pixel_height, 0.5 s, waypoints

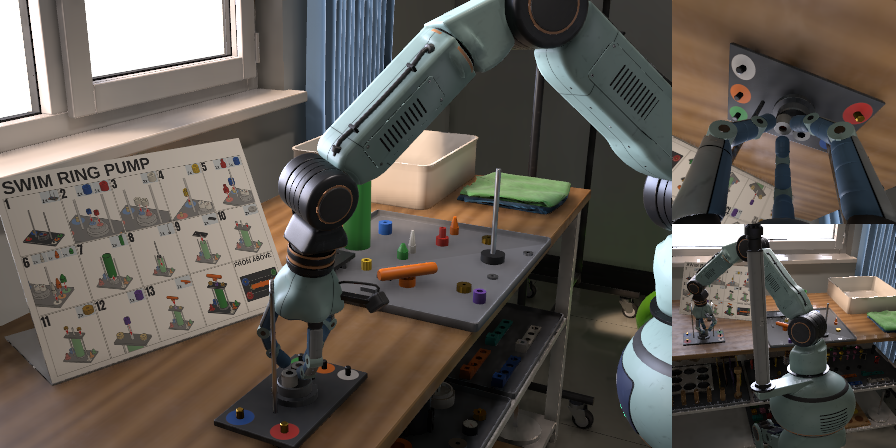R -48 509 929, -11 98 15, -64 5 -77, 21, tips 0 -19 146, 14 9 144, -18 8 145. Base. Camera 565, 0 32 95, 100 0 0

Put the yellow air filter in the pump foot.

R312264197501491498505t500498501i505502502m499502501 B500500500
